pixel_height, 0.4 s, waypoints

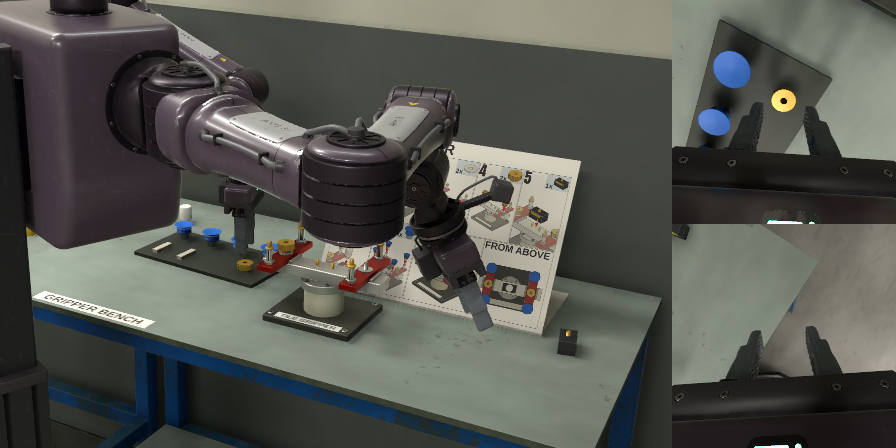R 199 531 1129, 42 91 8, 18 0 -98, 44. L -147 649 1646, 0 100 0, -17 0 -99, 42. Base. Camera 714, 1 35 94, 100 -3 0

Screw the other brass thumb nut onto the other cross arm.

R475310183 L245262024499500500500 B500500500
